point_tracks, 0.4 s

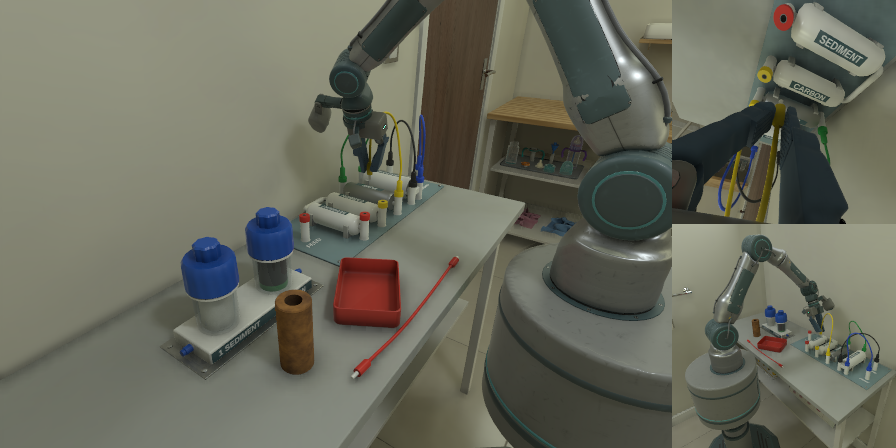R 76 -144 1026, 19 65 73, -88 -22 42, 13. Base. Camera 508, 0 -89 -46
0: (358.9, 124.2, 0.938)
1: (372.1, 165.6, 1.019)
2: (360.1, 163.6, 1.033)
base: (0.000, 0.000, 0.000)

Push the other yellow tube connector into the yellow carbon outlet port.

0: (369.1, 138.1, 0.940)
1: (379.7, 177.2, 1.025)
2: (372.4, 175.6, 1.034)
